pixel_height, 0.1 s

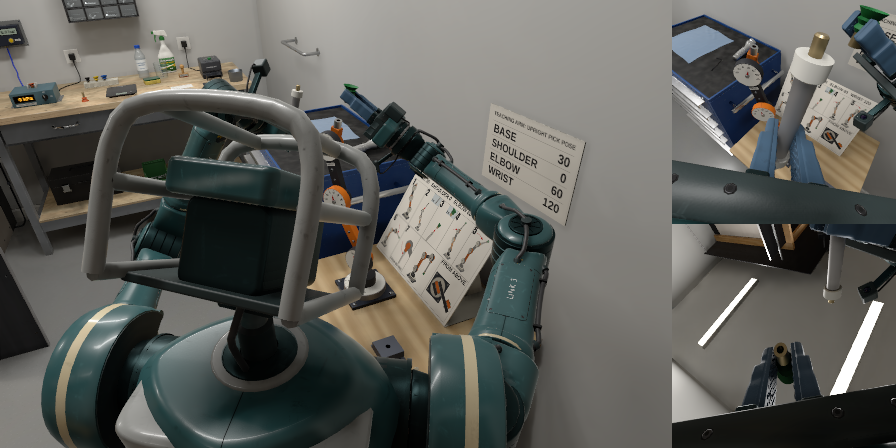R 14 273 945, -74 -60 30, -32 -8 -94, 16. L -102 328 906, 46 51 72, 78 16 -60, 14. Base. Camera 904, -3 52 85, 100 5 0

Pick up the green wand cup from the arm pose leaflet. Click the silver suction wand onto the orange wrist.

R345087646496492503497 L293129576500500500486 B500500500
